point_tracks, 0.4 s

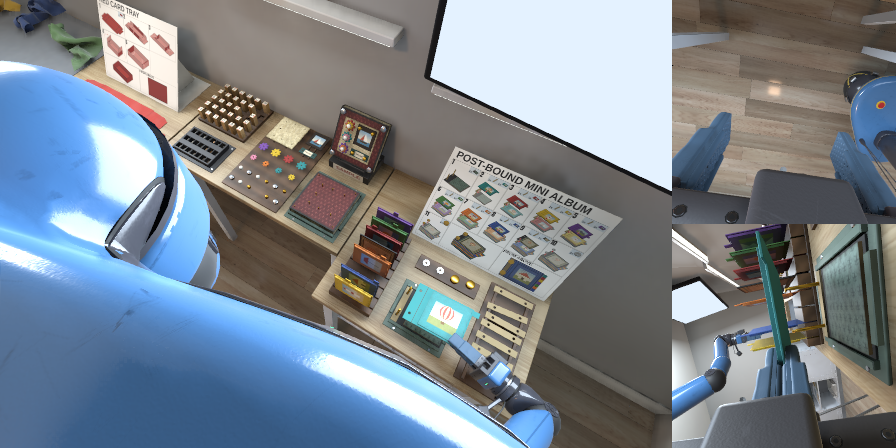R 292 288 804, -67 -60 43, 9 52 85, 5. L -467 -93 887, 0 47 88, 84 47 -25, 94. Base. Camera 938, 0 -47 -88
0: (496.9, 379.1, 0.752)
1: (454.7, 338.8, 0.794)
2: (452.5, 341.0, 0.815)
10: (140.3, 160.3, 0.782)
11: (178.6, 198.1, 0.873)
12: (148.8, 179.5, 0.902)
base: (0.000, 0.000, 0.000)

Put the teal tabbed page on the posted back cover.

0: (489.7, 375.6, 0.758)
1: (448.2, 335.9, 0.800)
2: (446.4, 337.6, 0.818)
10: (140.1, 160.4, 0.782)
11: (178.5, 198.2, 0.873)
12: (148.7, 179.5, 0.902)
